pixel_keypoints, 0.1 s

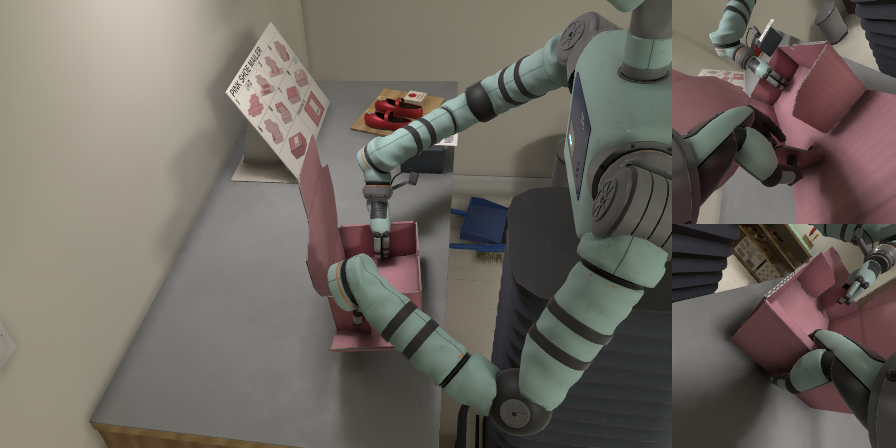R 105 56 1342, 9 77 63, -14 63 -76, 6, tips 13 32 104, 18 50 106, 3 52 106. L 40 163 1119, -4 77 64, -5 64 -77, 15, tips 14 -20 93, 15 -54 92, 5 -40 64. Base. Camera 937, -8 -76 -64

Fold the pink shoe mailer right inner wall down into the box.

R545477504547536503547544507t501512495i499483494m500491496 L524560498521636504521623494t503491493i500500500m500505503 B500500500
